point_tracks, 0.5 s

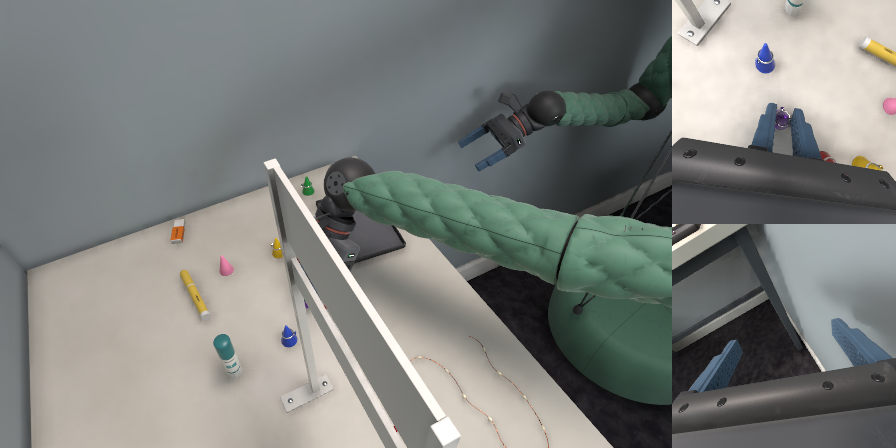R 355 -183 1224, -83 51 24, -15 -61 78, 110. L -55 117 828, -38 87 30, -71 -48 51, 19. Camera 1506, -5 -70 -71
0: (512.9, 127.3, 1.195)
1: (480.6, 165.8, 1.174)
2: (461.8, 141.0, 1.274)
10: (329.2, 230.4, 0.792)
11: (296.3, 283.3, 0.838)
12: (311.3, 295.7, 0.818)

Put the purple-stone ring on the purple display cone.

0: (512.9, 127.4, 1.196)
1: (480.6, 165.8, 1.174)
2: (461.8, 141.1, 1.274)
10: (329.1, 230.9, 0.793)
11: (293.5, 281.4, 0.843)
12: (314.3, 298.4, 0.815)
